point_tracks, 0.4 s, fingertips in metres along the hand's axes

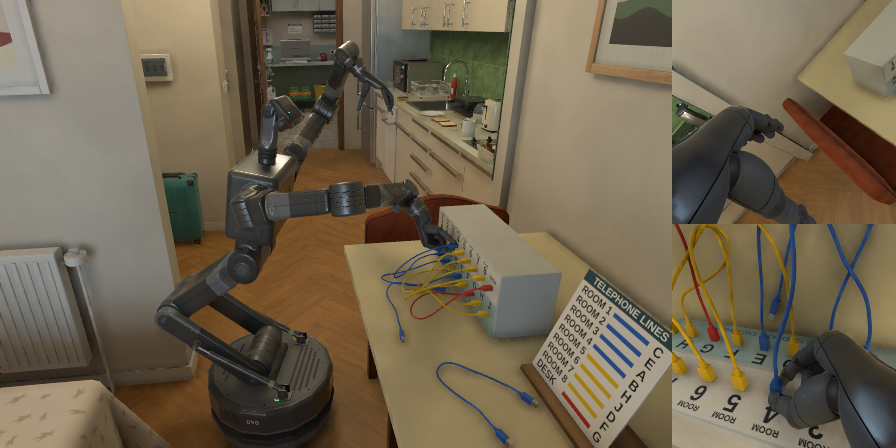R 359 63 1407, 82 33 -47, -14 91 39, 0, tips 18 37 124, 16 58 125, 7 45 63, -10 43 55, -22 42 51. L 146 -440 1718, 1 92 40, -99 -4 14, 96, tips 15 12 123, 21 -106 124, 4 -106 125, -13 -107 122, -28 -104 102. Base. Camera 1557, -2 -92 -40
0: (415.8, 230.2, 1.463)
1: (451.4, 240.3, 1.403)
2: (449.9, 246.1, 1.411)
3 thumb: (0.018, 0.037, 0.124)
4 index: (0.016, 0.058, 0.125)
5 middle: (0.007, 0.045, 0.063)
6 ring: (-0.010, 0.043, 0.055)
7 little: (-0.022, 0.042, 0.051)
10: (374.0, 73.9, 1.670)
11: (358.1, 106.9, 1.726)
12: (388.8, 107.2, 1.710)
13 thumb: (0.015, 0.012, 0.123)
14 index: (0.021, -0.106, 0.124)
15 middle: (0.004, -0.106, 0.125)
16 ring: (-0.013, -0.107, 0.122)
17 little: (-0.028, -0.104, 0.102)
base: (0.000, 0.000, 0.000)

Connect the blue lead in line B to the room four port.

0: (415.4, 230.1, 1.464)
1: (451.1, 239.7, 1.403)
2: (449.4, 246.3, 1.412)
3 thumb: (0.018, 0.035, 0.123)
4 index: (0.016, 0.062, 0.125)
6 ring: (-0.010, 0.043, 0.056)
10: (373.6, 73.8, 1.670)
11: (357.8, 106.8, 1.726)
12: (388.5, 107.1, 1.710)
